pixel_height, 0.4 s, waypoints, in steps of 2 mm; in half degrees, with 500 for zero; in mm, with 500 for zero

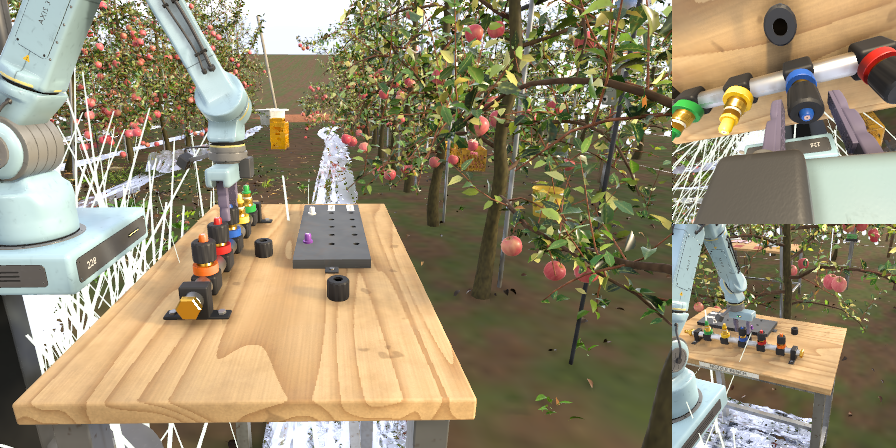R -198 211 781, 0 100 0, -3 0 -100, 44. Camera 1155, 0 30 95, 100 0 0

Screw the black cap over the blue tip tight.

R222207472500394500500
